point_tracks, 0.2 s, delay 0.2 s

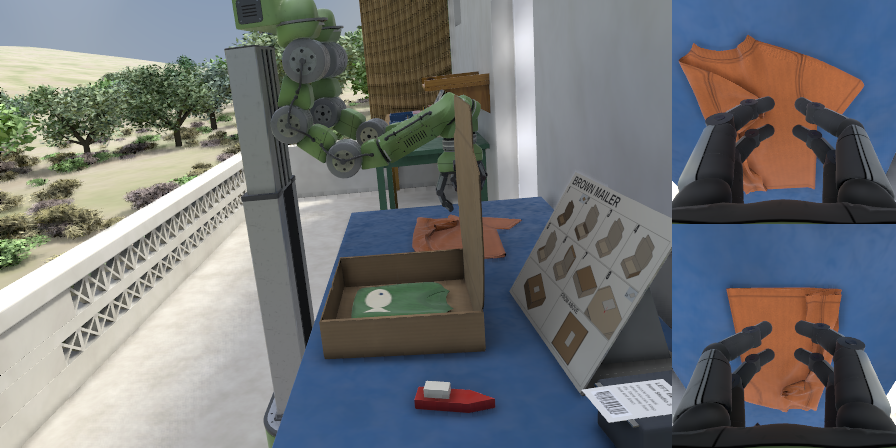R 330 -53 1558, 12 96 26, -99 8 14, 25, tips 19 -20 147, 18 20 146, -18 20 147, -18 -20 147. L 426 -109 1834, 11 96 26, 95 -3 -30, 22, tips 18 19 147, 18 -19 147, -18 -19 146, -18 19 146. Base. Camera 544, -12 -96 -26
0: (454.1, 159.7, 1.527)
1: (465.2, 202.7, 1.555)
2: (448.4, 204.1, 1.562)
3: (0.019, -0.020, 0.147)
4: (0.018, 0.020, 0.146)
5: (-0.018, 0.020, 0.147)
6: (-0.018, -0.020, 0.147)
10: (466.4, 151.6, 1.803)
11: (475.1, 188.6, 1.828)
12: (461.8, 189.2, 1.841)
13: (0.018, 0.019, 0.147)
14: (0.018, -0.019, 0.147)
15: (-0.018, -0.019, 0.146)
16: (-0.018, 0.019, 0.146)
base: (0.000, 0.000, 0.000)

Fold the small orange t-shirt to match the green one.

0: (460.9, 163.7, 1.526)
1: (471.8, 206.6, 1.555)
2: (455.1, 208.0, 1.561)
3: (0.019, -0.021, 0.147)
4: (0.018, 0.021, 0.147)
5: (-0.018, 0.020, 0.146)
6: (-0.018, -0.021, 0.147)
10: (472.9, 153.7, 1.799)
11: (482.4, 190.7, 1.822)
12: (467.8, 191.3, 1.838)
13: (0.018, 0.021, 0.147)
14: (0.018, -0.021, 0.147)
15: (-0.018, -0.021, 0.146)
16: (-0.018, 0.021, 0.146)
